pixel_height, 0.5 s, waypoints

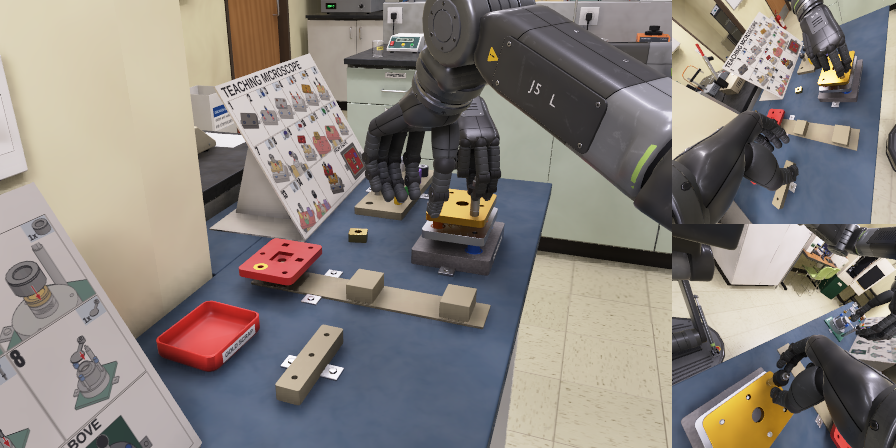R 206 309 850, 0 100 -1, 10 -1 -100, 30, tips 15 24 124, 24 69 125, 7 69 125, -10 40 66, -21 39 59. L 90 236 620, 0 100 0, 39 0 -92, 36, tips 15 -21 124, 21 -72 125, 4 -72 125, -13 -73 121, -27 -75 109. Base. Camera 439, -1 40 92, 100 2 0

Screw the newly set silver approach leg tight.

R477186129501503500487t500504500i500493500m500493500r500500500l500500500 L420196203500500500499t500500500i500500500m500500500r500500500l500500500 B500500500
